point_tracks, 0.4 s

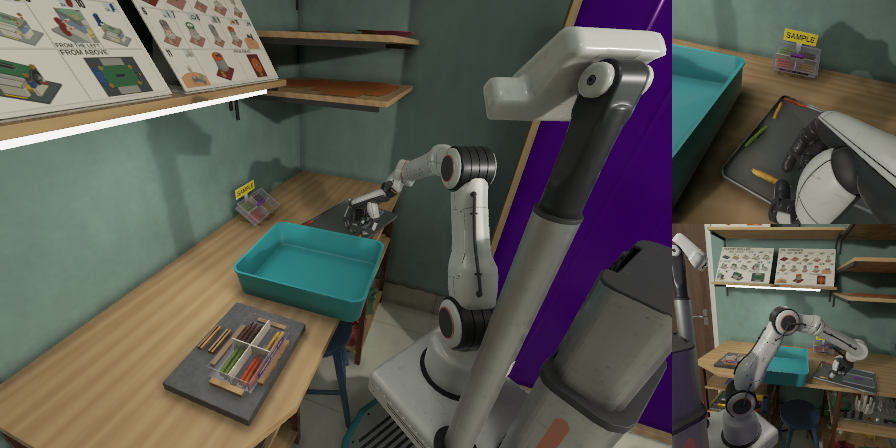R 86 41 1221, -16 98 12, -85 -20 48, 2, tips 24 49 155, 26 84 157, 9 62 106, -14 57 93, -31 56 85. Base. Camera 652, 4 -87 -49
0: (362.8, 202.8, 1.206)
1: (360.0, 234.3, 1.216)
2: (354.8, 233.0, 1.226)
3: (0.024, 0.049, 0.155)
4: (0.026, 0.084, 0.157)
5: (0.009, 0.062, 0.106)
6: (-0.014, 0.057, 0.093)
7: (-0.031, 0.056, 0.085)
base: (0.000, 0.000, 0.000)

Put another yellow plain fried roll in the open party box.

0: (362.4, 205.9, 1.212)
1: (359.7, 237.3, 1.222)
2: (354.4, 236.0, 1.232)
3: (0.024, 0.050, 0.155)
4: (0.025, 0.084, 0.156)
5: (0.009, 0.061, 0.106)
6: (-0.014, 0.057, 0.094)
7: (-0.030, 0.056, 0.084)
